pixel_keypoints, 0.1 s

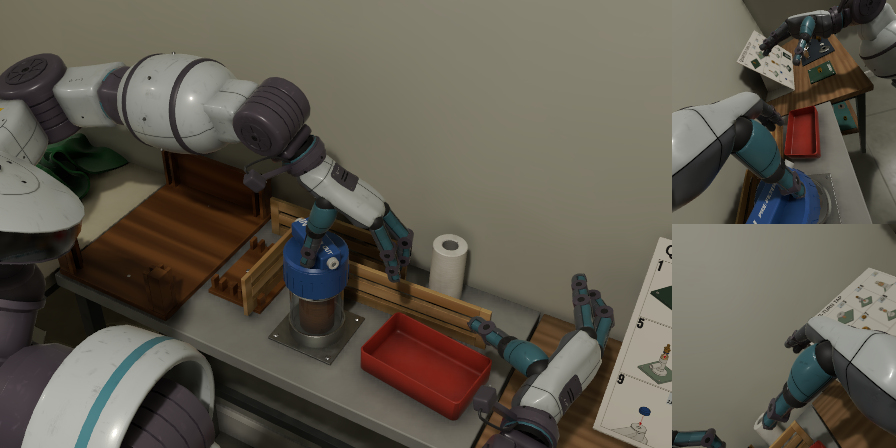R 254 110 1045, -18 -52 83, 94 -35 -1, 119, tips 21 -14 152, 30 130 154, 6 130 155. L 22 56 1189, 0 78 62, -98 -13 16, 110, tips 23 7 154, 30 -125 155, 6 -124 154. Camera 983, 0 -78 -62

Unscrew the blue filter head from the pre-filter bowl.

R731715500 L497449511456538509538553512t499498500i500501500m500500500
